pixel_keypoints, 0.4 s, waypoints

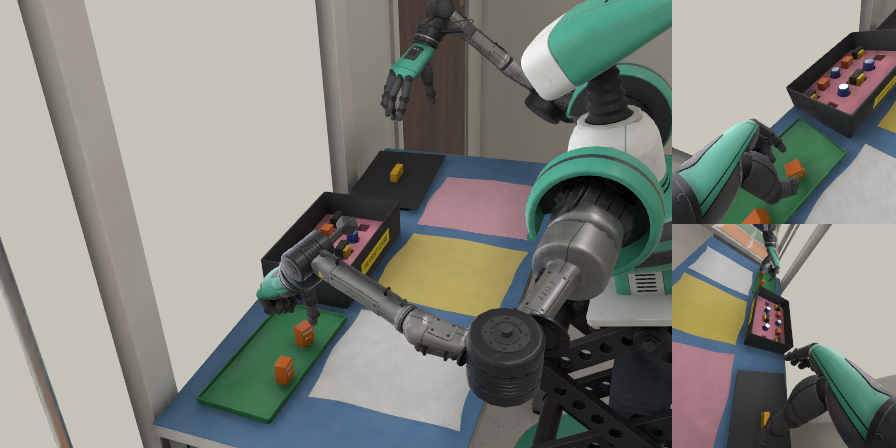R 179 -264 1720, 8 87 49, -74 38 -56, 96, tips 15 -12 123, 21 106 124, 4 106 125, -13 107 122, -28 104 102. L -61 153 1318, 23 75 62, 71 30 -63, 26, tips 15 -19 124, 15 -75 125, 7 -43 74, -10 -40 66, -21 -39 60. Base. Camera 849, -8 -87 -49

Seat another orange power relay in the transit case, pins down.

R576248500 L447578514474658513458645511t500500500m500500499r500500500l501500499 B500500500
